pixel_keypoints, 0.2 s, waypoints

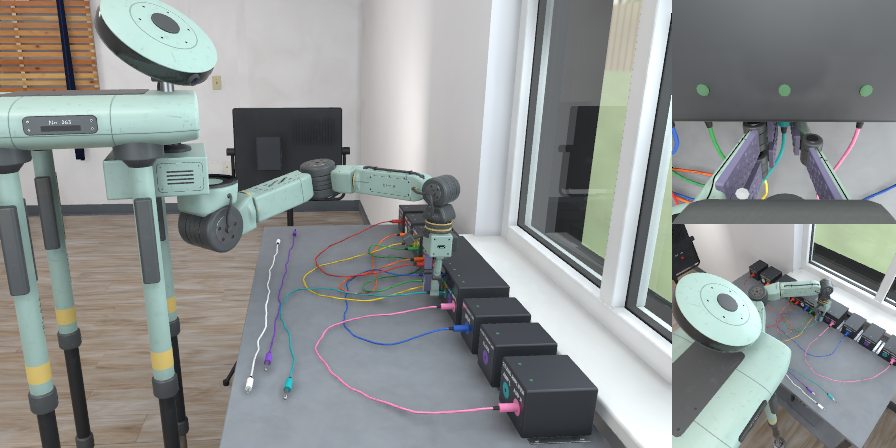R 241 156 1378, -2 96 29, 6 29 -96, 13. Base. Camera 597, 0 -96 -29

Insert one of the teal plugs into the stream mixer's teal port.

R603524501600591497602596506 B500500500
